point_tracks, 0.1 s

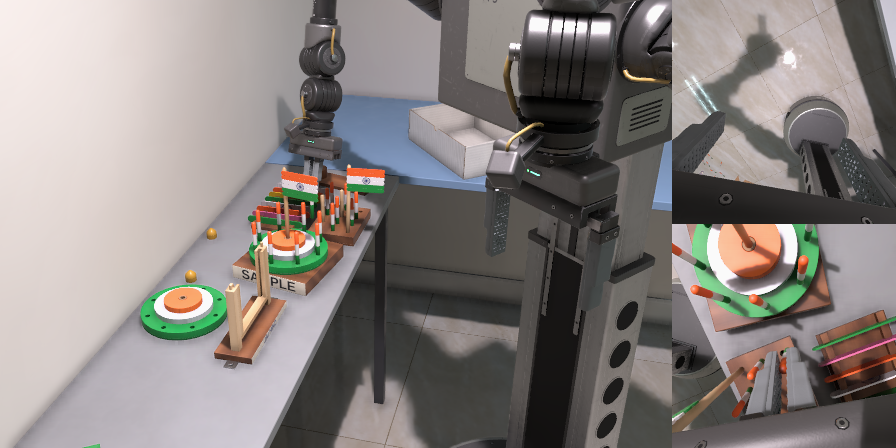R -56 -83 1798, -11 96 24, -89 -21 41, 7. L 197 42 764, 2 88 47, -56 -38 73, 110. Base. Camera 908, -2 -88 -47
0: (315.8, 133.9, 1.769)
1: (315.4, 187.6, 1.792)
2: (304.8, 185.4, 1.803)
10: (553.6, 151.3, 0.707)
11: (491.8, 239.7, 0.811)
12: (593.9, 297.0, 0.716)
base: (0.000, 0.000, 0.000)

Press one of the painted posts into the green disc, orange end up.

0: (295.7, 125.7, 1.750)
1: (294.3, 179.8, 1.775)
2: (286.5, 178.2, 1.783)
10: (553.0, 151.5, 0.707)
11: (491.2, 239.9, 0.811)
12: (593.3, 297.2, 0.716)
